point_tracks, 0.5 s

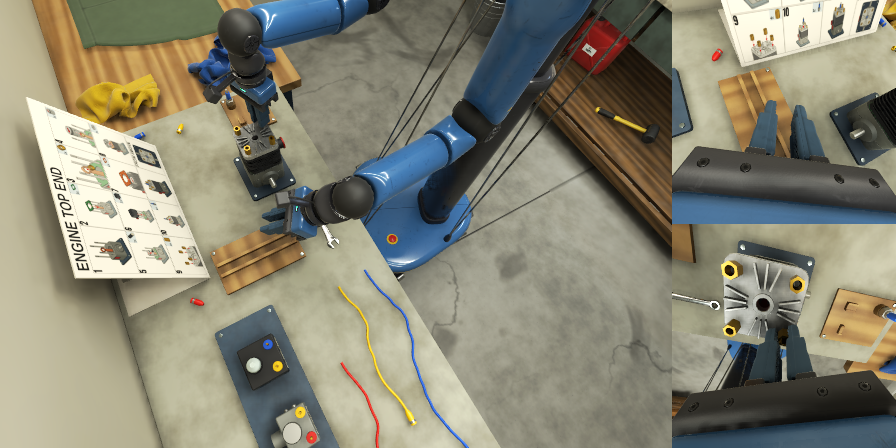R -176 -246 842, -3 40 92, -77 -59 23, 13. L -144 -1 786, -78 21 58, 5 -92 40, 20. Base. Camera 853, 3 -40 -92
0: (249.7, 77.0, 0.732)
1: (264.3, 120.5, 0.838)
2: (254.1, 113.1, 0.846)
10: (309.5, 209.8, 0.716)
11: (269.4, 214.0, 0.794)
12: (267.1, 231.1, 0.778)
base: (0.000, 0.000, 0.000)

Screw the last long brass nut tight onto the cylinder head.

0: (249.8, 76.7, 0.732)
1: (267.7, 121.0, 0.838)
2: (251.1, 111.9, 0.847)
10: (309.6, 209.6, 0.716)
11: (269.4, 213.8, 0.794)
12: (267.1, 230.8, 0.778)
